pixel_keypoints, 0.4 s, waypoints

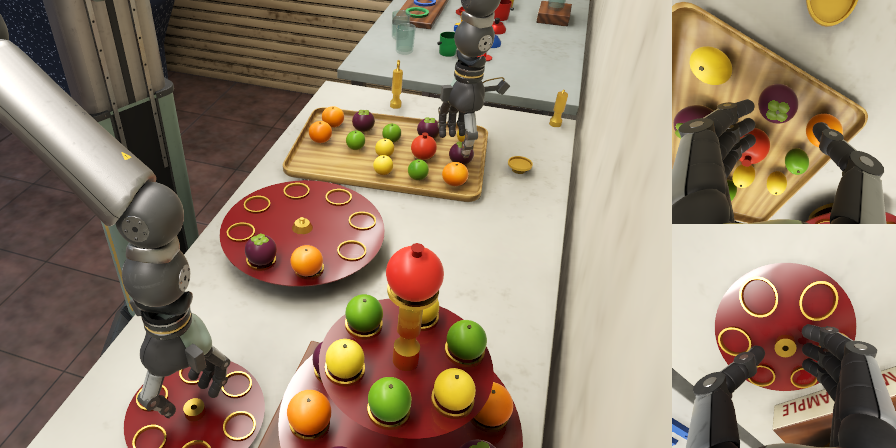R -213 240 877, 0 77 63, 67 -47 58, 43, tips 0 -32 145, 23 29 146, 0 29 146, -23 29 146. L 271 -186 1359, 0 78 62, 18 61 -77, 67, tips 0 43 145, 23 -42 147, 0 -42 147, -23 -42 146. Base. Camera 1585, 0 -78 -63

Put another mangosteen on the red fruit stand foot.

R337667500334770501367731498t500500500i500500500m500500500r500500500 L631299505630389503616357507t500500500i500500500m500500500r500500500 B500500500
